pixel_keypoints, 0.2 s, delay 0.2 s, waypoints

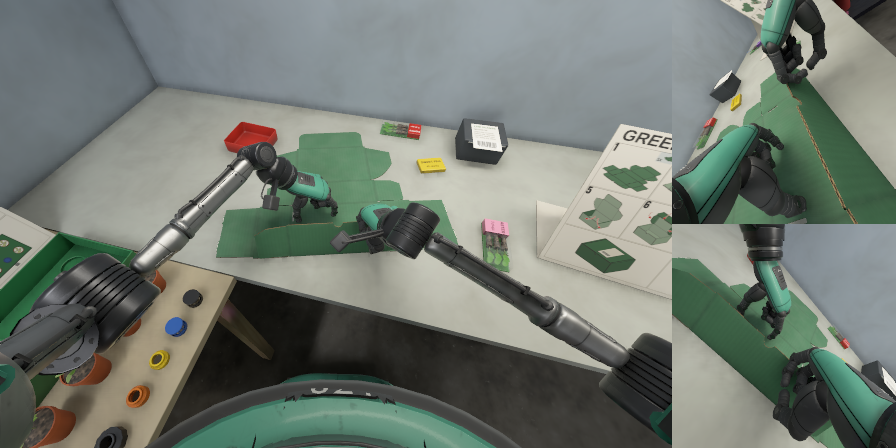R 74 39 605, 0 57 82, -20 -81 56, 0, tips 18 38 104, 22 56 105, 6 43 72, -10 40 64, -21 39 57. L -50 -22 696, 0 58 82, -98 14 -10, 50, tips 17 -2 125, 15 -91 125, 6 -44 74, -10 -40 66, -22 -39 59. Base. Head 1 51. Camera 569, 0 -58 -81

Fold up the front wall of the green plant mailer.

R538474503534531499531516506t499494503i495508503m500500502r500500503l500500502 L475443518463494514493488515t500500499i499499501m500500499r500500500l500500499 B500500500 E502498
